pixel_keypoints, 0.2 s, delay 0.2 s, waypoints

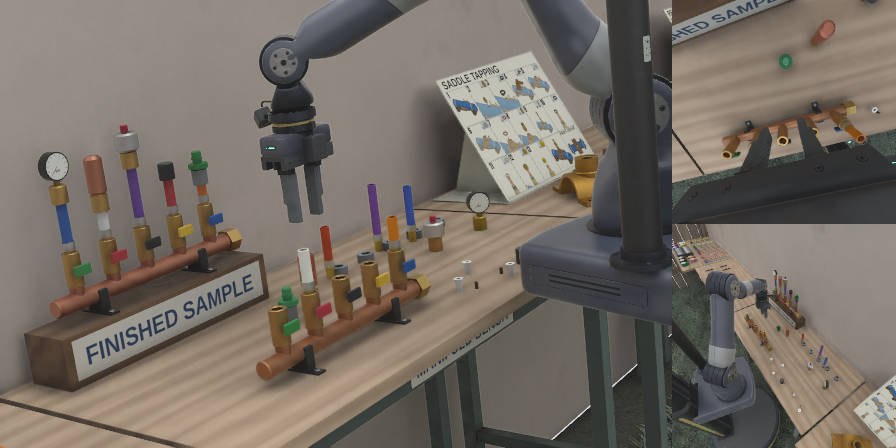R -45 -20 1645, 13 96 23, 61 -26 75, 38. Base. Camera 562, -13 -96 -24

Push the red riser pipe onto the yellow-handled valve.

R464358558462477559486463557 B500500500
